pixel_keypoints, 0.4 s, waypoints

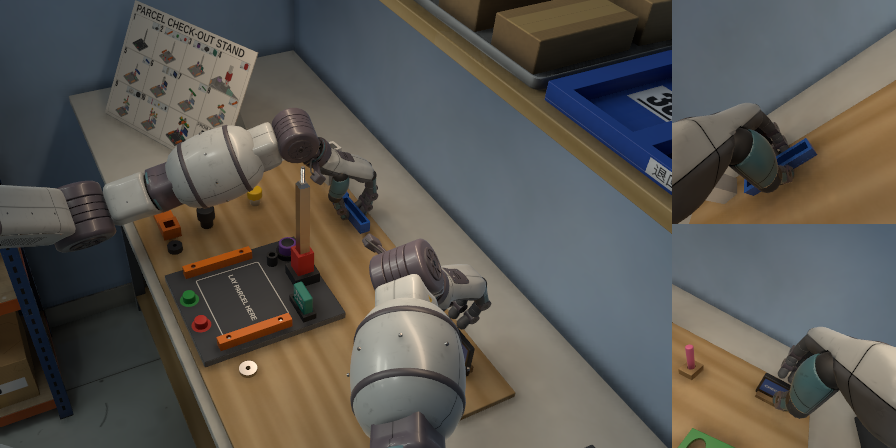R 189 162 1255, -2 66 75, 88 -34 32, 25, tips 22 36 153, 30 80 154, 6 81 154. L 37 -32 1609, 2 74 67, -89 31 -32, 18, tips 21 -39 153, 30 -77 154, 6 -78 154. Base. Camera 1057, 3 -76 -65

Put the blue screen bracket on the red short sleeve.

R641586494623667487647650488t500498500i500501501m500501500 L515412501510480502519475499t502476492i500516495m500509497 B500500500
